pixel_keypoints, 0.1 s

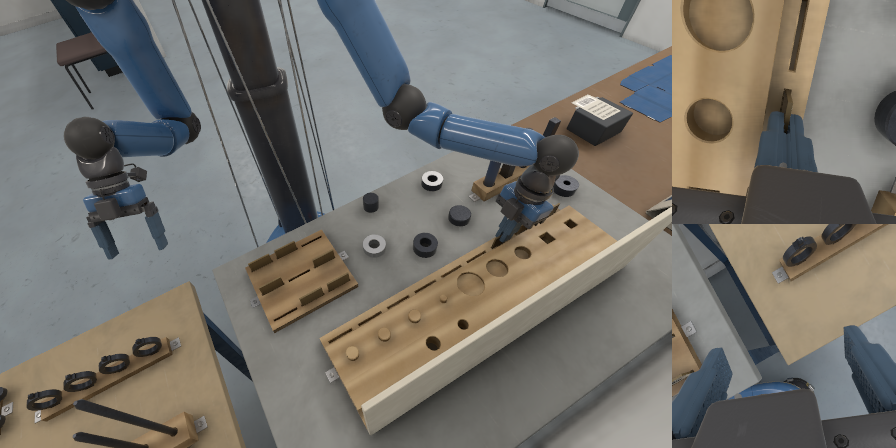R -411 47 725, 17 91 38, -98 18 0, 94. L 394 24 822, -7 68 72, -48 -66 58, 3. Base. Camera 760, -11 -61 -79

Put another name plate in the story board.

R278451500 L690458502664511499669518504 B500500500
